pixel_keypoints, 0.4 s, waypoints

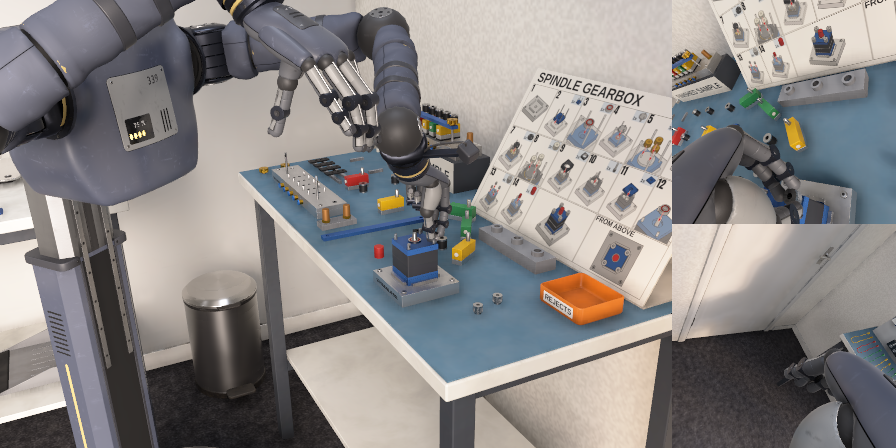R -15 -100 748, 5 92 38, 87 15 -47, 96, tips 15 -12 123, 21 106 124, 4 106 125, -13 107 122, -28 104 102. L 162 12 1168, 5 93 37, -47 35 -81, 7, tips 16 -35 124, 24 -58 125, 6 -56 124, -10 -43 56, -22 -42 51. Base. Camera 575, -5 -92 -38

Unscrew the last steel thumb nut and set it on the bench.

R478185500 L596403498595509501596503498t500491497i499507498m501502499r500501500l501500500 B500500500
